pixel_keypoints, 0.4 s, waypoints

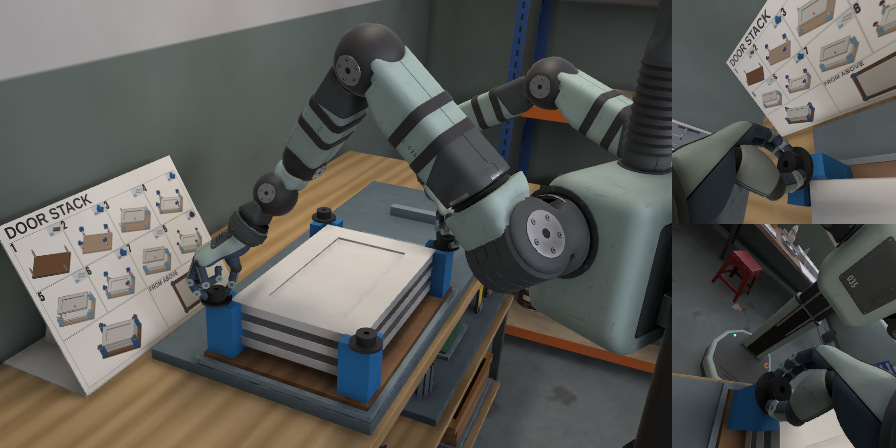R 221 30 1345, -4 91 42, 48 39 -79, 24, tips 7 19 104, 20 54 104, 5 57 104, -8 34 49. L -198 110 1130, -4 91 41, 99 -2 15, 23, tips 15 -21 103, 19 -56 104, 4 -57 104, -8 -34 49. Base. Camera 716, 3 -91 -41

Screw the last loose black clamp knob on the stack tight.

R617442504610522500610532507t507518496i499496499m500492498r500501499 L376509504387610496374604512t500480494i499508498m501508497r500499499 B500500500
